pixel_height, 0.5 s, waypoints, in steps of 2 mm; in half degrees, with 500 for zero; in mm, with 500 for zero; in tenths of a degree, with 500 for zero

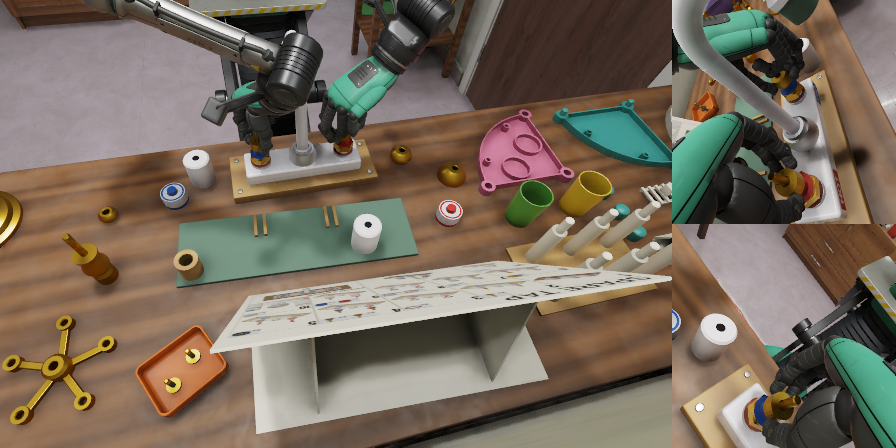R -111 476 466, 0 100 0, -61 0 79, 22, tips 15 27 125, 24 63 125, 6 64 125, -9 40 66, -21 39 60. L 37 474 498, -1 100 0, 87 1 49, 23, tips 15 -27 124, 24 -65 125, 6 -66 125, -10 -40 66, -21 -39 59. Base. Camera 1335, 4 84 54, 100 -5 0

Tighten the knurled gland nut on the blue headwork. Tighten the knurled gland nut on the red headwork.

R257140429499574500481t502521493i498491497m500493497r500500495l501500495 L343129430499567499480t501482494i499510497m500509497r500500498l501500497
